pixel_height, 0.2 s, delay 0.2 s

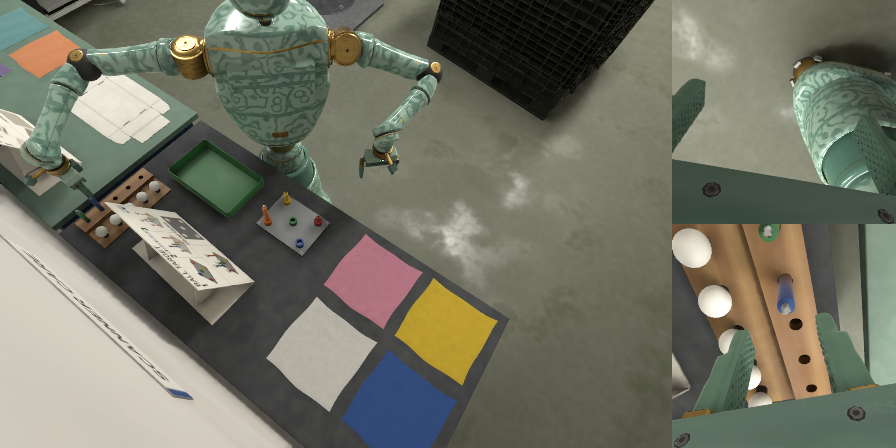R -809 1070 689, 1 100 1, -81 0 59, 46. L 198 1127 829, 0 100 0, -99 0 -16, 110. Base. Camera 1227, 3 88 47, 100 -4 0

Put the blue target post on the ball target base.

R081190154500500501500 L376172100 B500500500
